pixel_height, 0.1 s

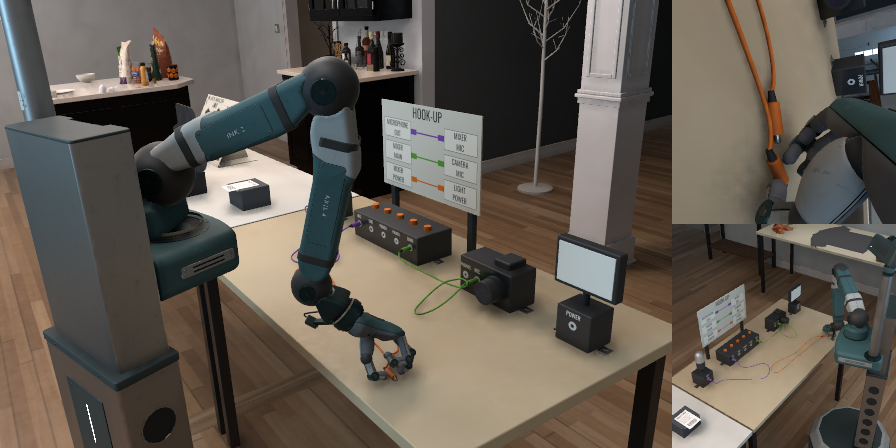R 70 671 958, 22 85 -48, 91 0 42, 11, tips 18 29 106, 17 65 108, 7 43 73. Base. Camera 672, -2 35 94, 100 6 0

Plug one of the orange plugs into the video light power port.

R392377000500498500499t500500500i500500500m500500501 B500500500
